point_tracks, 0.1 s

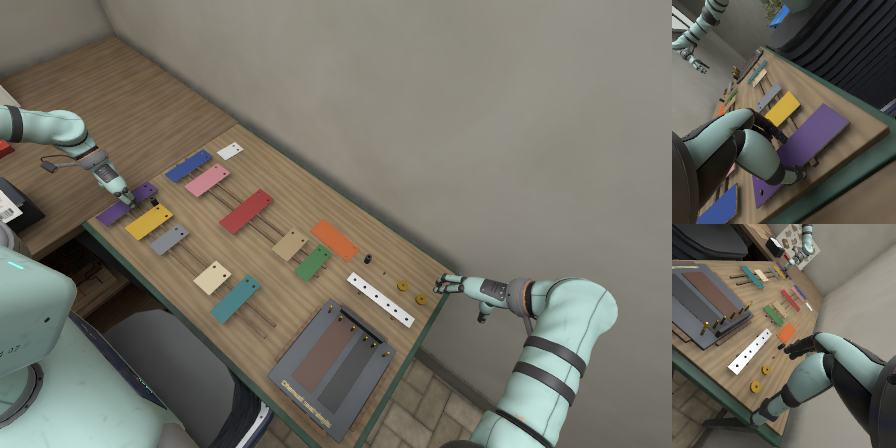R 248 159 610, -11 51 85, -78 -57 24, 81, tips 13 -10 103, 18 89 104, 3 90 105. L -556 -58 809, -11 52 85, -82 -53 22, 26, tips 13 -12 104, 13 -63 105, 5 -37 56. Base. Camera 1599, 11 -51 -85
0: (491.4, 281.7, 0.508)
1: (480.9, 318.4, 0.598)
2: (436.8, 286.7, 0.622)
3: (0.013, -0.010, 0.103)
4: (0.018, 0.089, 0.104)
5: (0.003, 0.090, 0.105)
10: (101.6, 171.4, 0.707)
11: (120.6, 196.9, 0.814)
12: (132.0, 205.6, 0.804)
13: (0.013, -0.012, 0.104)
14: (0.013, -0.063, 0.105)
15: (0.005, -0.037, 0.056)
base: (0.000, 0.000, 0.000)

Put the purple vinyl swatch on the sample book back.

0: (491.3, 281.7, 0.508)
1: (480.8, 318.4, 0.599)
2: (436.7, 286.7, 0.623)
10: (99.5, 168.5, 0.698)
11: (120.8, 196.1, 0.803)
12: (128.7, 202.1, 0.796)
13: (0.014, -0.027, 0.102)
14: (0.014, -0.048, 0.102)
15: (0.005, -0.037, 0.054)
